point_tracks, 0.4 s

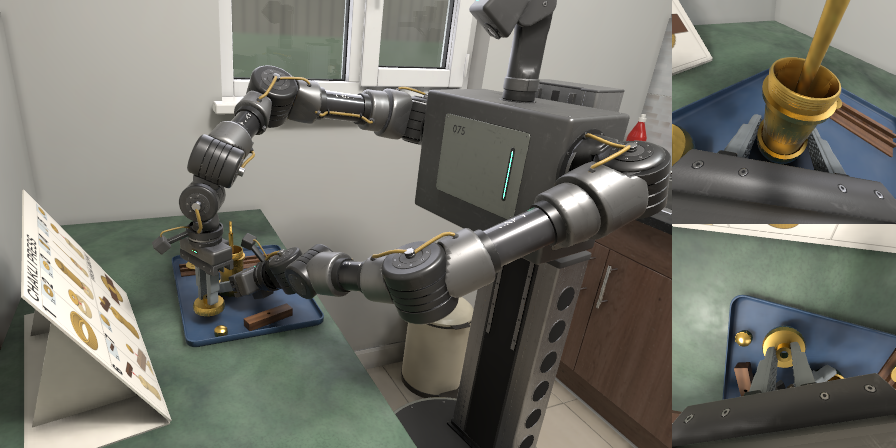R -259 145 976, -5 93 37, -76 -28 59, 20. L -238 132 1101, -72 19 66, 61 -27 74, 63. Camera 577, 5 -92 -38
0: (204.4, 240.5, 0.931)
1: (213.3, 298.1, 0.964)
2: (201.4, 290.8, 0.988)
10: (263.6, 274.8, 1.021)
11: (244.5, 274.5, 1.131)
12: (216.5, 287.4, 1.070)

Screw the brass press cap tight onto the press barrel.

0: (196.2, 187.6, 0.887)
1: (206.8, 247.9, 0.928)
2: (192.9, 245.1, 0.937)
10: (263.9, 274.6, 1.021)
11: (243.0, 275.0, 1.128)
12: (218.2, 286.4, 1.073)
